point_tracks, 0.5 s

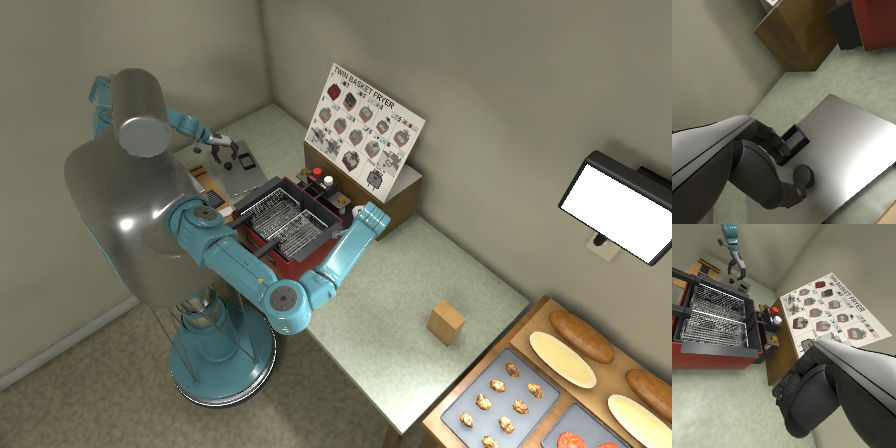R 66 32 1259, 1 62 78, -3 -78 62, 0, tips 21 44 81, 17 48 124, 6 44 75. L -448 -268 1830, 1 62 78, -89 37 -28, 44, tips 15 -18 124, 21 -76 125, 4 -77 125. Base. Camera 2139, -1 -62 -78
0: (360.1, 206.7, 1.165)
1: (358.8, 237.3, 1.252)
2: (358.3, 231.6, 1.265)
3: (0.021, 0.044, 0.081)
4: (0.017, 0.048, 0.124)
5: (0.006, 0.044, 0.075)
10: (219.3, 134.7, 1.736)
11: (217.9, 160.0, 1.821)
12: (232.8, 155.0, 1.839)
13: (0.015, -0.018, 0.124)
14: (0.021, -0.076, 0.125)
15: (0.004, -0.077, 0.125)
base: (0.000, 0.000, 0.000)

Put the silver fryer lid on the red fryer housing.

0: (360.1, 206.7, 1.165)
1: (358.8, 237.4, 1.252)
2: (358.3, 231.7, 1.265)
4: (0.017, 0.048, 0.125)
10: (220.0, 137.1, 1.744)
11: (218.6, 162.3, 1.829)
12: (233.5, 157.2, 1.847)
13: (0.015, -0.017, 0.124)
